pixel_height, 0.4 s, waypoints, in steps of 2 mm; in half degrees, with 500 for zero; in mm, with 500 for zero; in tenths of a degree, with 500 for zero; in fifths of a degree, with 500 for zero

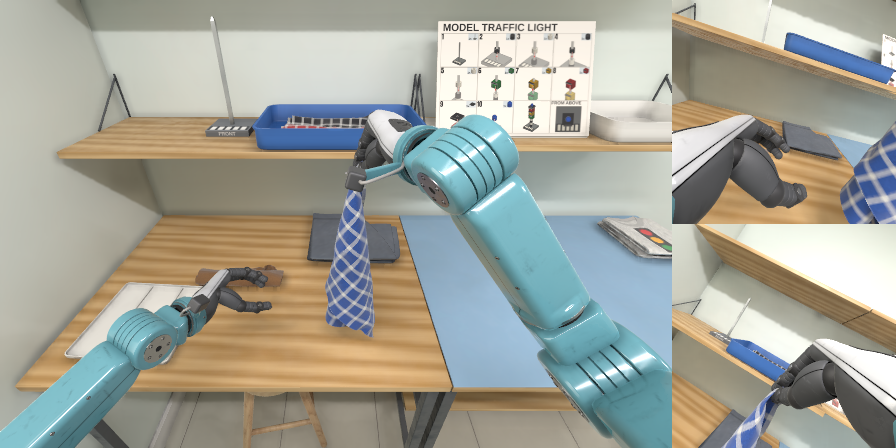R 40 191 448, -30 76 58, 0 -61 79, 0, tips 13 41 125, 20 50 125, 3 49 125. L -150 463 430, 80 51 31, 32 7 -94, 50, tips 15 -14 124, 21 -79 126, 4 -79 125. Base. Head 0 34. Camera 1433, 0 56 83, 100 0 0

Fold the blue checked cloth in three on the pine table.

R360163621t504518494i500490496m501496497 L255293488498497487501t500500500i500499500m500500500 B501500500 E501500
